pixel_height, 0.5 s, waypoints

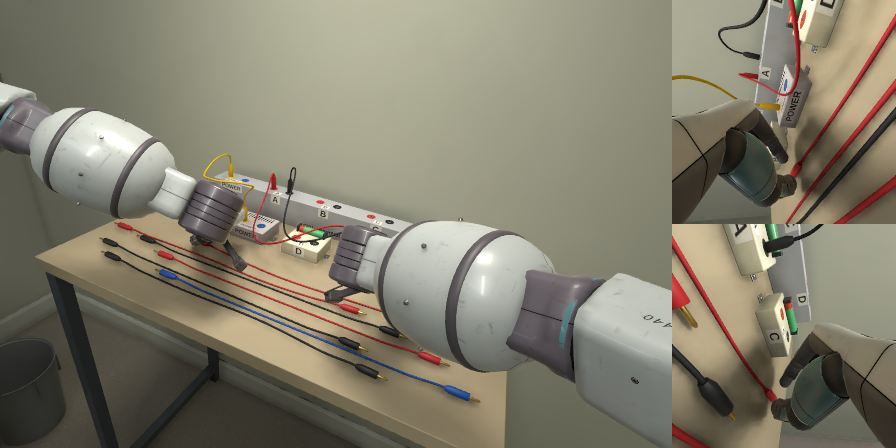R 257 451 521, 70 69 -20, 38 -13 91, 9, tips 22 37 153, 23 79 155, 8 54 93. L -248 452 728, -62 70 36, -38 13 -91, 9, tips 21 -37 153, 23 -79 155, 8 -54 93. Base. Camera 483, 5 48 88, 99 -11 0

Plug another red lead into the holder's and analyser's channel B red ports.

R446326010496484488501t500499500i500500500m500500500 L203241008506502511501t500500500i500500500m500500500 B500500500
